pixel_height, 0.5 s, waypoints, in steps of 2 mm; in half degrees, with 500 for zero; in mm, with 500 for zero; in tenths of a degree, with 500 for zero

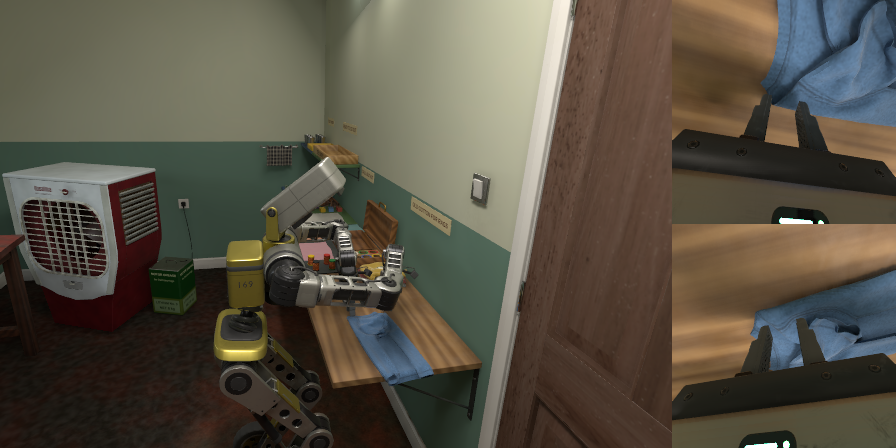R 213 759 1366, -8 99 -8, 26 -6 -96, 31. L 75 776 1354, 10 100 -3, 26 -5 -96, 31. Base. Camera 1570, 1 31 95, 100 -3 0

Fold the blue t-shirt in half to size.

R385308393501500500500 L350311393500500500500 B500500500
